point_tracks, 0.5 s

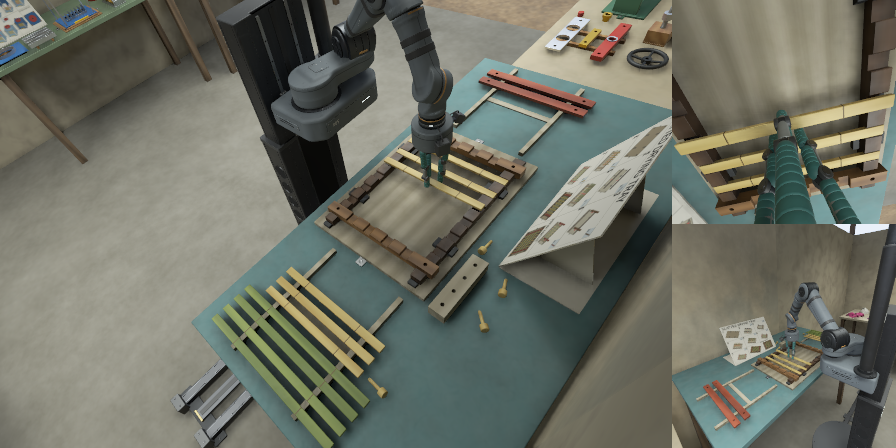R 270 -130 1096, 19 60 78, -95 -8 30, 30. Base. Camera 869, -18 -60 -78
0: (430.9, 144.6, 1.003)
1: (440.0, 177.2, 1.088)
2: (422.0, 176.4, 1.103)
base: (0.000, 0.000, 0.000)

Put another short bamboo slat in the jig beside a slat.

0: (431.0, 147.8, 1.011)
1: (441.8, 180.0, 1.095)
2: (420.2, 178.9, 1.113)
